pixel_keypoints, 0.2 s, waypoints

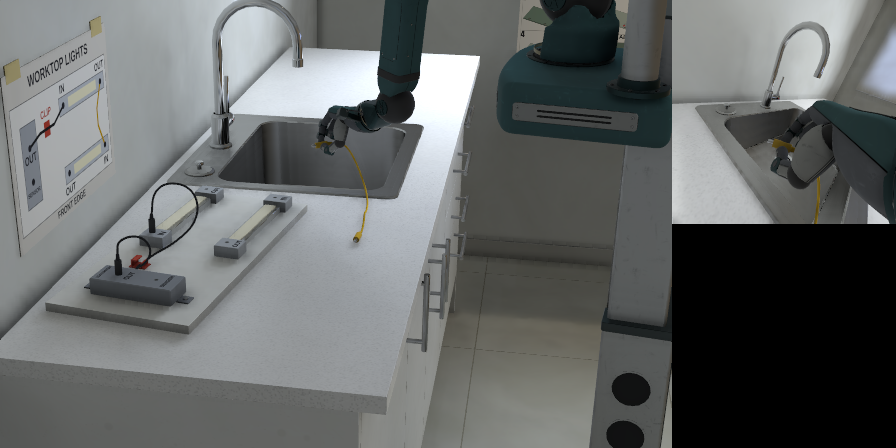R -31 -159 2288, -51 73 46, -25 -64 73, 0, tips 17 36 106, 19 57 107, 6 45 63. Base. Camera 818, 0 -93 -38

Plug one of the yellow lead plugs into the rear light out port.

R472317490457391497450380496t503517490i504484490m500500500 B500500500
